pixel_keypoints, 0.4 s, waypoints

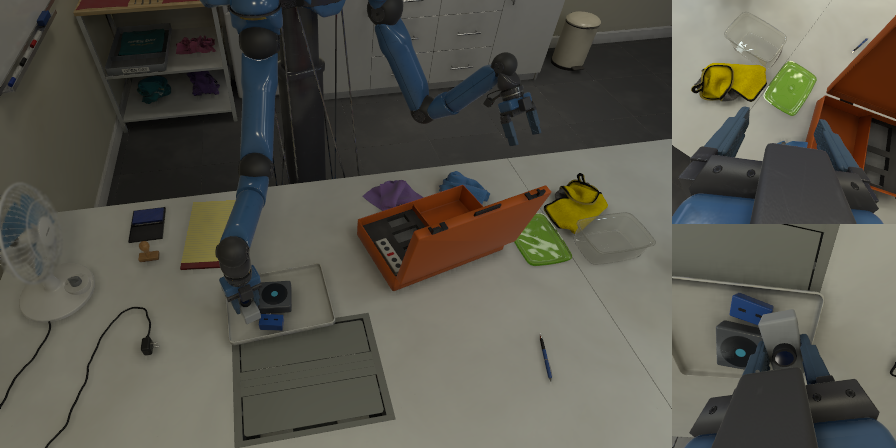R -245 218 1272, 0 68 74, -87 36 -33, 44. L 586 -274 1449, 36 91 21, -83 41 -38, 94. Base. Camera 1182, 0 -67 -74

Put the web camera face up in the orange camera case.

R455543519465574521452594515 L675312500
